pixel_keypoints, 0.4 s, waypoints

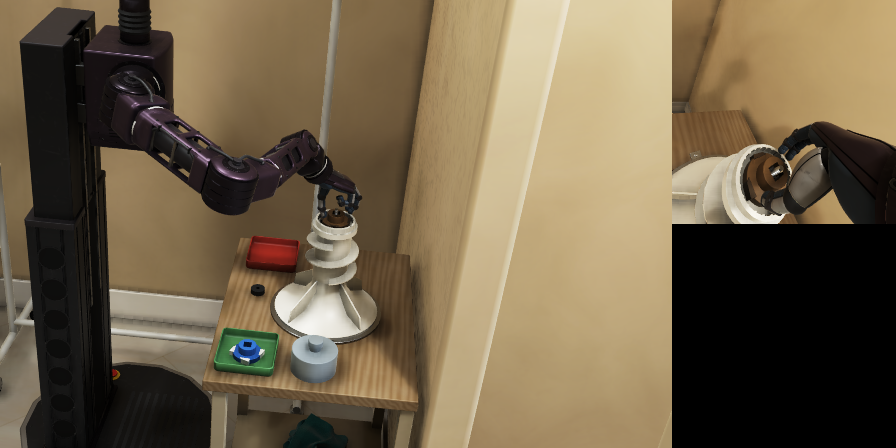R 2 -30 1941, -3 85 53, 91 -20 37, 48, tips 13 9 104, 20 69 105, 6 69 105, -8 34 55, -18 33 49. Base. Camera 1208, 10 -86 -50

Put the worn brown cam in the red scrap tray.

R502409501487486502512478501t500503500i500497500m500498500r500500500l500500500
